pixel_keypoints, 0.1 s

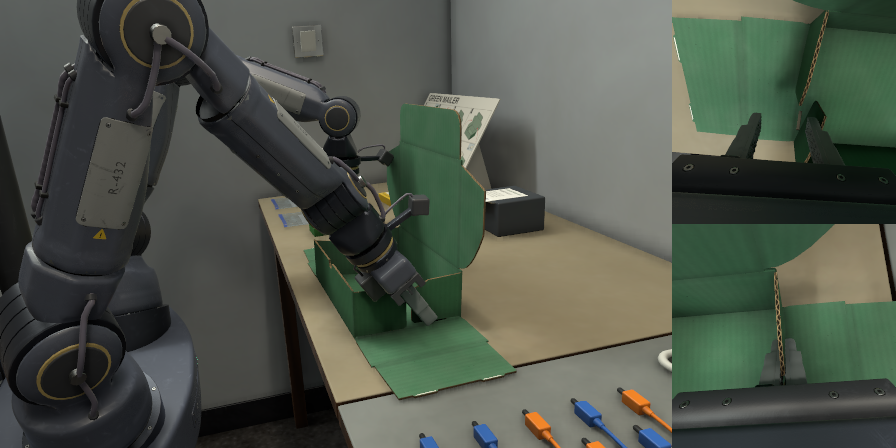R 130 130 759, 59 72 37, 26 26 -93, 3. L 15 25 984, 3 96 28, 25 26 -93, 50. Base. Camera 1173, -8 -95 -29

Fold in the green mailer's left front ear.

R541553501586633498591641503 L501423542506516561502511522 B500500500
